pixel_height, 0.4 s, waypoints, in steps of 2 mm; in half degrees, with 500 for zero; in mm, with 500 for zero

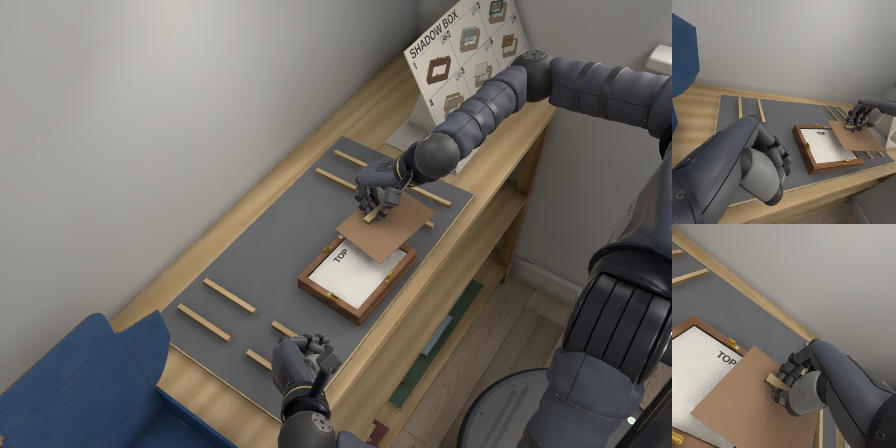R 35 897 795, -4 100 0, -80 -3 61, 9, tips 16 34 124, 21 58 125, 5 57 125, -13 54 122, -27 54 109. L -56 869 497, 48 57 66, 81 0 -58, 0, tips 21 -44 80, 17 -48 124, 6 -44 75, -9 -41 66, -22 -38 60. Camera 1789, -3 76 65, 100 4 0

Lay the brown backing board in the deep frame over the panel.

R350235446500500500491t501520492i499487495m500495498r501497499l500501500 L323341460499500501500t501499500i500501500m500500500r500500500l500500500
